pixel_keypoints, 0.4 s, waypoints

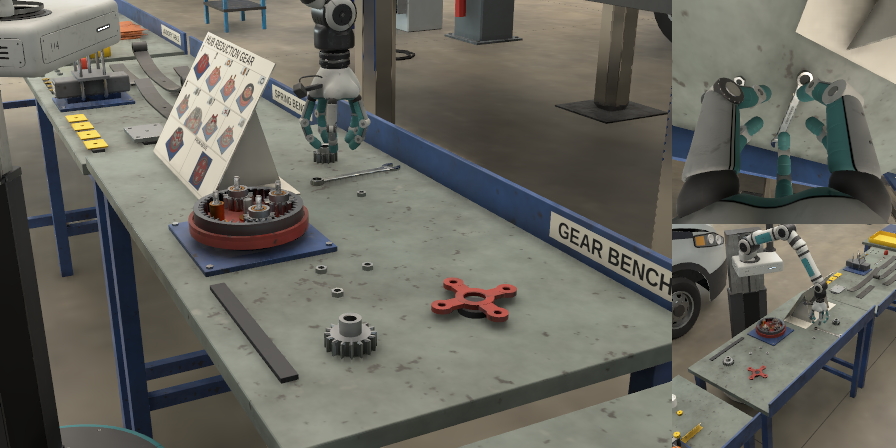R 0 -167 1755, 1 93 36, 12 -36 93, 59, tips 0 -37 147, 35 -11 147, 22 31 147, -22 31 147, -35 -11 147. Base. Camera 584, -2 -93 -37

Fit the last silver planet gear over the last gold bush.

R488284586488371588491358581t500500500i500500500m500500500r499501500l500500500 B500500500
